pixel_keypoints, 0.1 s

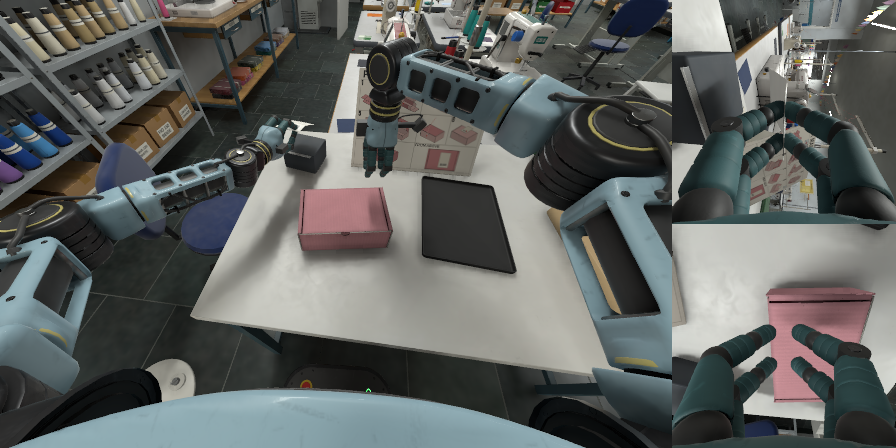R 96 -139 558, 0 60 80, 4 80 -60, 13, tips 18 -15 131, 19 15 131, -19 15 131, -19 -15 131. L -138 -277 651, 34 -68 65, 4 -68 -74, 0, tips 18 5 129, 19 -4 130, -19 -5 131, -19 5 131. Base. Head 3 53. Camera 1332, 0 -60 -80

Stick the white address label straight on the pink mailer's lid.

R545346499536409500538422500t500500500i500500500m500500500r500500500 L431393472452357478452368478t500475483i500538467m500538467r500461466 B500500500 E500499
